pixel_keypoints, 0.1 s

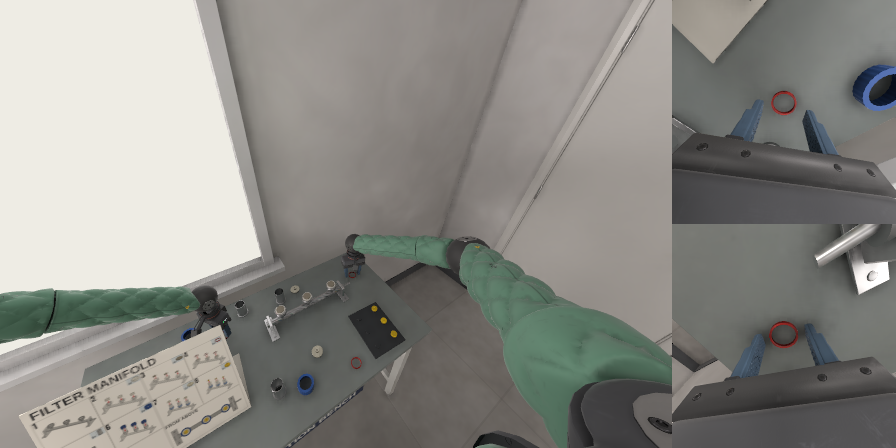R 85 258 1169, 0 81 59, -96 16 -22, 56. L -456 425 894, 0 81 59, -93 -21 29, 56. Base. Camera 1710, 0 -81 -59

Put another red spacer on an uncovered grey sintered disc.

R516547501518571497512573504 L376631500 B500500500
